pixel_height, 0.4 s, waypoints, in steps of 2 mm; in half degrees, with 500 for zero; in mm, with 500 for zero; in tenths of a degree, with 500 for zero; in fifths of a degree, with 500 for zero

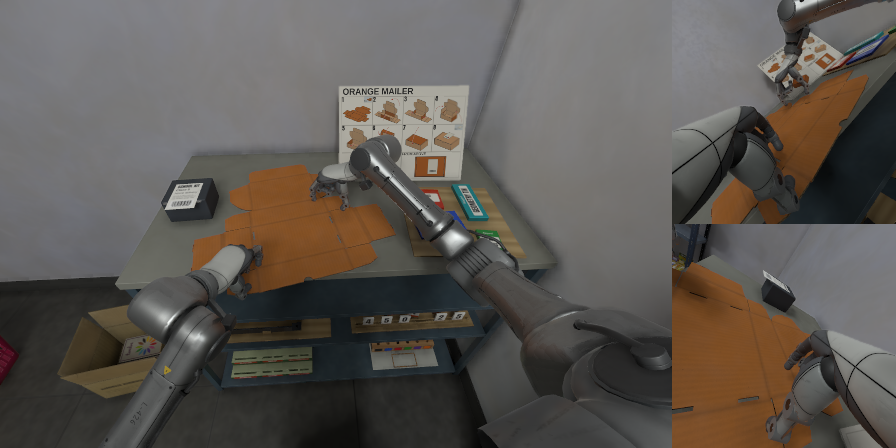R -23 528 643, -13 99 6, -92 -15 35, 49, tips 11 6 133, 16 95 134, 7 47 80, -11 44 71. L -188 534 387, 12 92 38, -29 39 -87, 24, tips 15 -22 123, 17 -79 123, 6 -47 80, -11 -43 72. Base. Head -19 44. Camera 1408, 0 69 72, 100 0 0

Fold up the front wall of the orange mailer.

R305215439495483486508t499495500i500505501m500500500r500500500 L282286420512509496499t500500500i500500500m500500500r500500500 B500500500 E501500
